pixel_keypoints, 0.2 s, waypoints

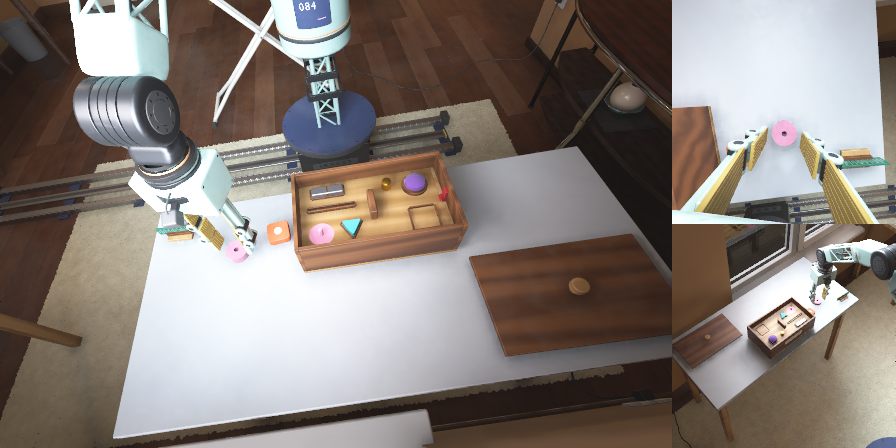R -224 37 687, 10 53 84, -98 -7 16, 64. Camera 1363, -10 -53 -84

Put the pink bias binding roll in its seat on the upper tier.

R374485519416532516381527516
